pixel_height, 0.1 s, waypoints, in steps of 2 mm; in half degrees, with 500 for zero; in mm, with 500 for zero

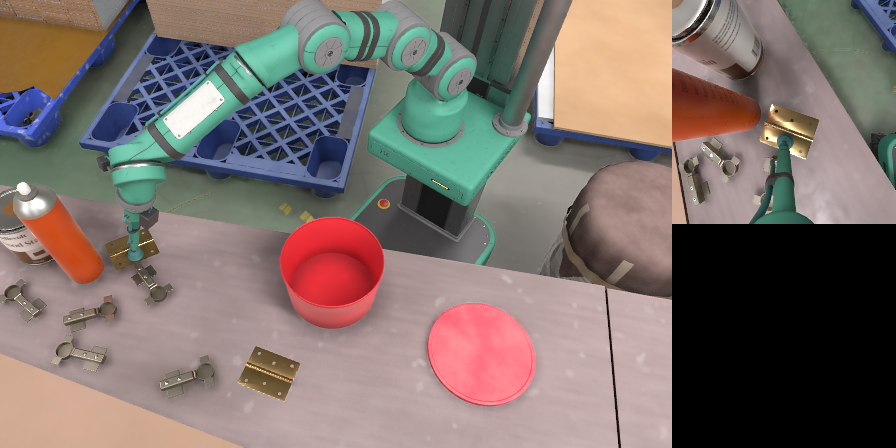R -438 988 588, -31 95 -4, 47 19 86, 0. Camera 1868, 1 82 57, 100 -1 0

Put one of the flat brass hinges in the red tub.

R134256440499501500500
